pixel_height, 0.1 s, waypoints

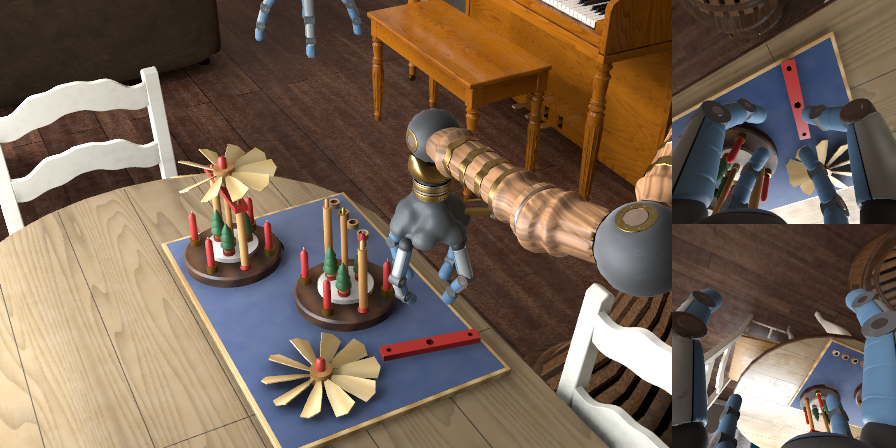R -83 745 1872, 0 100 0, 7 0 -100, 195, tips 0 -110 179, 109 0 179, 0 109 179, -109 0 179. L 127 923 1179, 0 100 0, 70 1 -72, 68, tips 0 44 179, 44 0 179, 0 -44 179, -43 0 178. Camera 1055, -2 56 83, 100 3 0

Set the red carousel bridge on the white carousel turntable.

R308029311500500500500 L433315083499477500501t500500500i500500500m500500500r500500500
